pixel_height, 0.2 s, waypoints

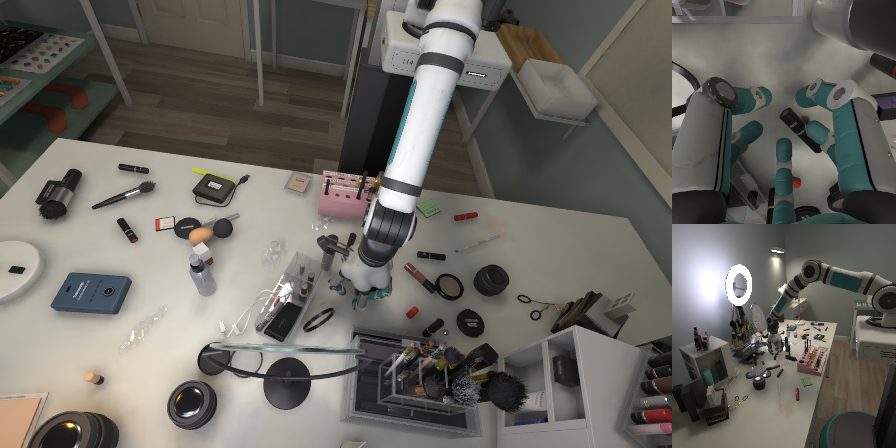R 138 628 294, 0 100 0, 97 0 24, 49, tips 0 -32 147, 30 -10 147, 19 26 147, -19 27 147, -30 -9 146. Base. Camera 661, 12 80 59, 99 -14 0

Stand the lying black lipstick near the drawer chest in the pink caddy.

R363283046499532501499t500500499i500500500m501500500r501499500l499499500 B500500500
